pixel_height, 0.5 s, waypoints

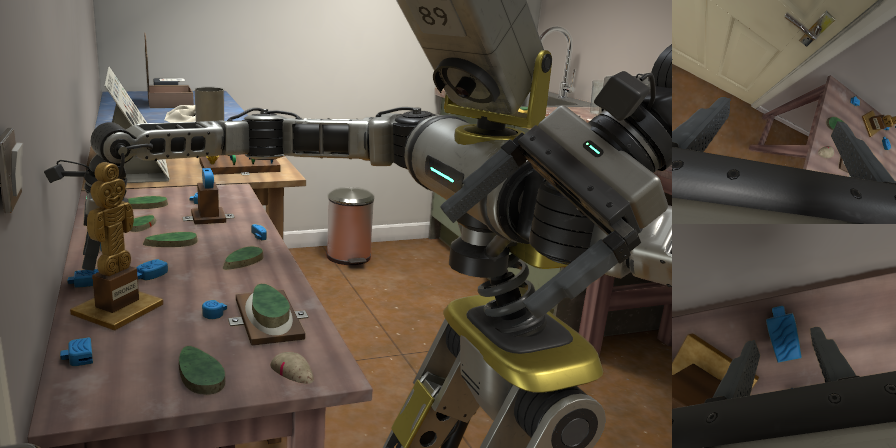R -421 462 1090, -25 96 -8, -32 0 95, 56. L 139 198 506, -73 68 -9, -43 -34 84, 110. Base. Camera 514, 1 33 94, 100 -4 0

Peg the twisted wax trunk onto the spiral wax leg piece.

R088273016500500500500 B500500500
